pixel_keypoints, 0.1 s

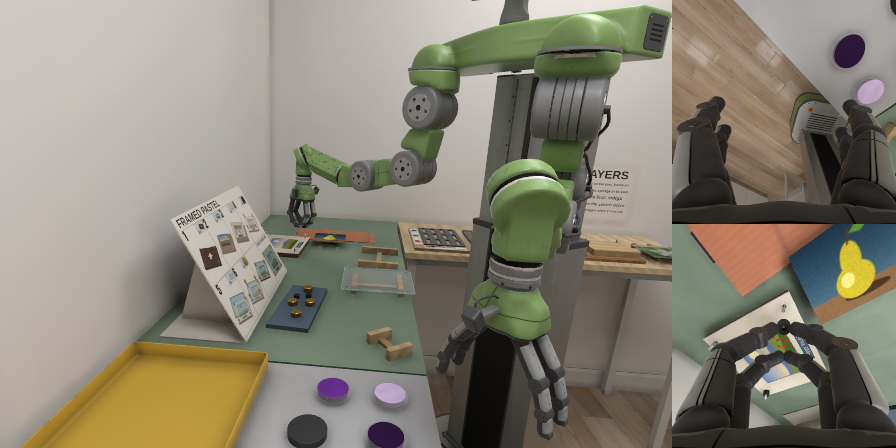R -132 0 1541, -8 98 19, 82 17 -54, 10, tips 18 -13 146, 18 14 146, -18 6 144, -18 -7 144. L 211 215 541, -4 97 25, -60 -22 77, 126, tips 18 74 147, 18 -74 147, -18 -74 147, -18 74 147. Base. Camera 478, 4 -97 -26

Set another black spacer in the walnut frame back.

R467456505463502503467504507t500506498i500491497m500497499r500503499 L671617500
